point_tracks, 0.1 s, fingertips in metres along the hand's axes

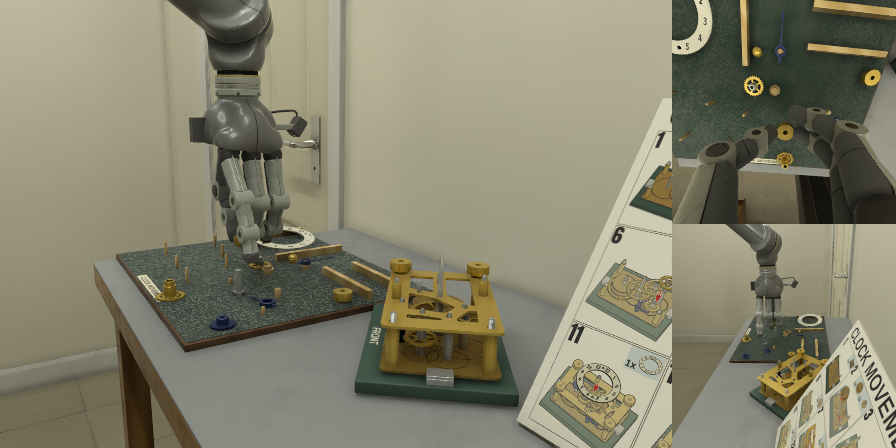R -129 7 773, -1 97 22, 54 19 -82, 20, tips 0 -21 175, 30 14 176, 0 22 178, -30 96 175. Base. Camera 267, 1 -97 -22
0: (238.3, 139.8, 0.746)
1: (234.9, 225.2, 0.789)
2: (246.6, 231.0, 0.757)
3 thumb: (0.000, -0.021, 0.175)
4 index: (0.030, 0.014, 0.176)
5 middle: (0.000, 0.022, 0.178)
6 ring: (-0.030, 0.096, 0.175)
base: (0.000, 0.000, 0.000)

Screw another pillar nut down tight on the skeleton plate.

0: (245.8, 137.7, 0.733)
1: (244.6, 225.6, 0.771)
2: (251.3, 229.4, 0.749)
3 thumb: (0.000, -0.016, 0.174)
5 middle: (0.000, 0.013, 0.175)
6 ring: (-0.030, 0.094, 0.177)
